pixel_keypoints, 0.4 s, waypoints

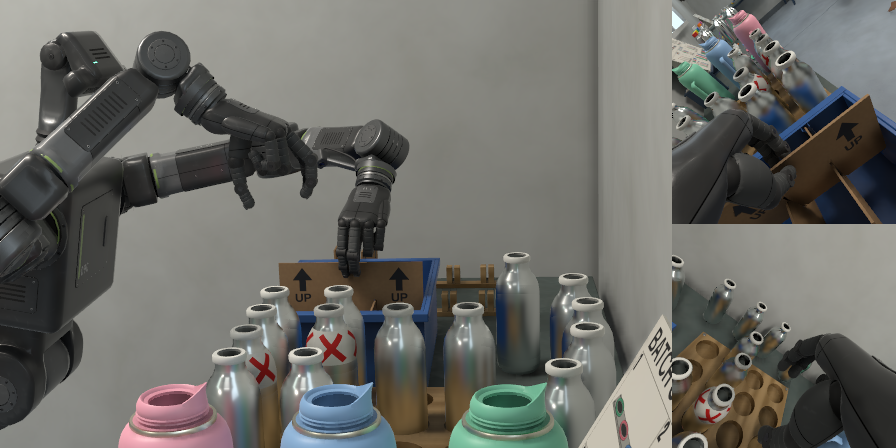R -78 -41 1454, 23 96 18, 97 -20 -17, 63, tips 15 8 124, 24 86 126, 6 86 125, -10 40 66, -21 39 59. L 26 73 1782, -4 99 13, 26 -11 96, 0, tips 17 -46 121, 21 -59 123, 5 -58 121, -9 -33 67, -20 -33 62. Base. Camera 1384, -5 -98 -21

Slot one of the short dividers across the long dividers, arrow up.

R418319500411461500468443500t500500500i500500500m500500500r500500500l500500501 L520500506518608506515610506t501490496i500506498m499504498r499500501l500500500 B500500500
